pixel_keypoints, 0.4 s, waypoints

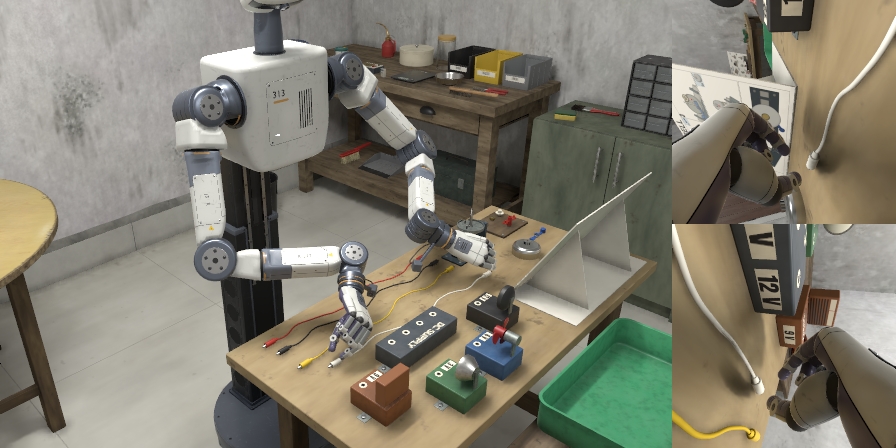R 7 281 1424, -55 81 -18, 65 28 -71, 11, tips 15 28 124, 15 65 125, 6 44 74, -10 40 66, -22 39 59. L 408 111 1734, 62 32 71, -66 -28 70, 11, tips 15 -28 124, 15 -65 125, 6 -43 74, -10 -40 66, -21 -39 60. Base. Camera 937, -2 -89 -46

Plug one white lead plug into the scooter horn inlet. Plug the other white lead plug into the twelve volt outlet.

R531634510496695510507706507t500500500i500501500m500500500r500500500l500500500 L626556509643571507650576510t500500500i500500500m500500500r499500500l501500500 B500500500
